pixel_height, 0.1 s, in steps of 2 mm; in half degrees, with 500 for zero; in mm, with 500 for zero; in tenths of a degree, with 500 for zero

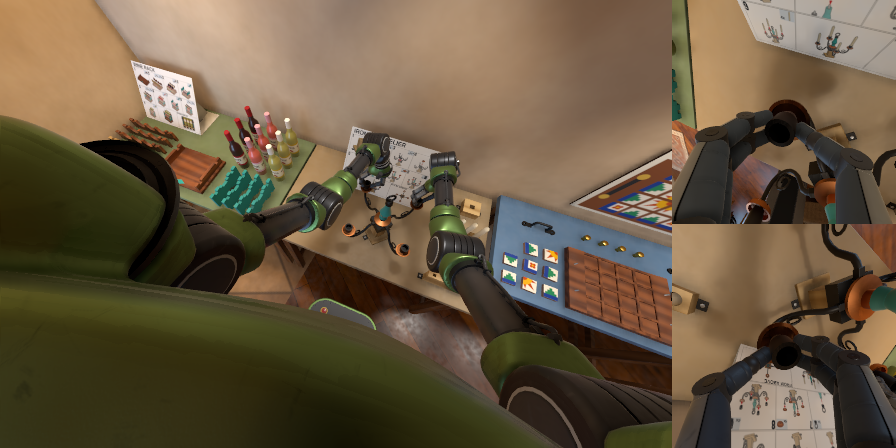R 350 818 485, -29 96 -5, -94 -29 -15, 22, tips 0 -21 144, 12 18 146, -12 17 146. L 139 819 570, -29 96 6, 94 29 -20, 22, tips 0 19 145, 12 -20 146, -12 -19 146. Base. Camera 1827, 0 91 42, 100 0 0

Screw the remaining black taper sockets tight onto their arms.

R418200505500538500485t500522490i500481493m500482493 L367183504501538500485t500484494i500514495m500512496 B500500500
